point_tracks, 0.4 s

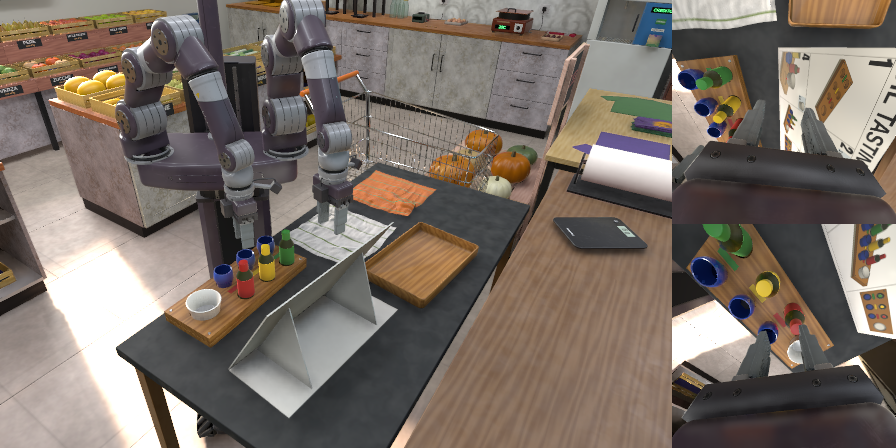R -231 35 1129, -3 85 53, 49 47 -73, 42. L -11 -2 1106, -3 84 54, 65 43 -63, 52. Base. Camera 836, 2 -84 -54
0: (239.2, 195.1, 1.065)
1: (239.3, 231.0, 1.151)
2: (247.6, 243.1, 1.106)
10: (331.9, 178.7, 1.040)
11: (339.9, 228.5, 1.083)
12: (321.3, 215.8, 1.128)
base: (0.000, 0.000, 0.000)

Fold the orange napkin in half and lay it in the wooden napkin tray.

0: (271.9, 197.9, 1.072)
1: (273.6, 232.8, 1.161)
2: (275.9, 246.2, 1.110)
10: (353.9, 171.1, 1.045)
11: (356.7, 221.0, 1.087)
12: (346.2, 208.5, 1.134)
